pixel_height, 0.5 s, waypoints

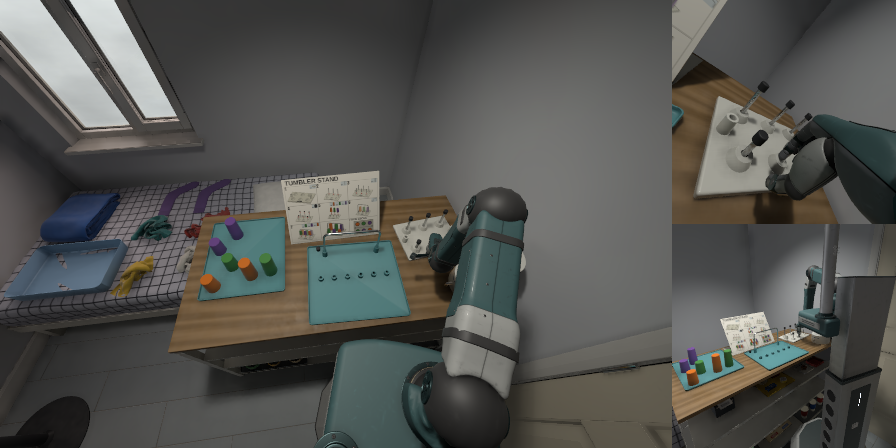R 397 887 548, 10 97 24, 37 -26 89, 15, tips 15 26 124, 15 68 126, 7 44 74. Base. Camera 959, 0 79 61, 100 0 0

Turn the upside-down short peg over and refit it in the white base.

R436241100500504500499t500500500i500500500m500500499 B500500500
